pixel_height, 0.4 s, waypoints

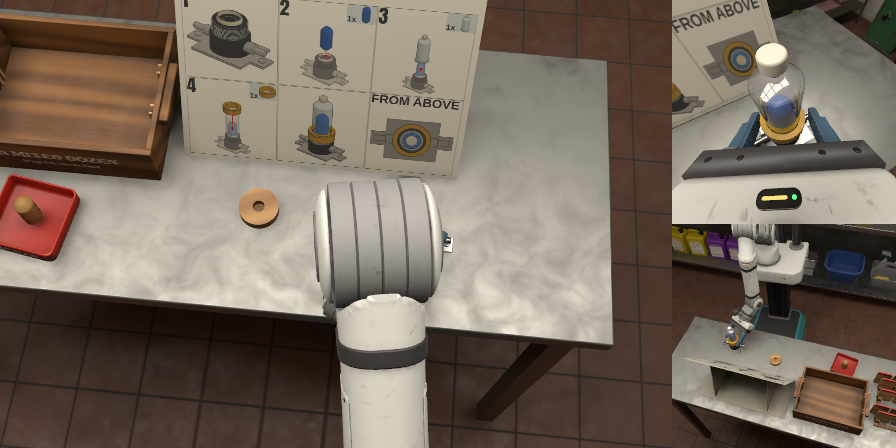R 120 1137 451, 40 62 68, 87 -2 -50, 68. Camera 1192, 0 93 37, 100 0 0

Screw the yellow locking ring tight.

R413226055500427501500
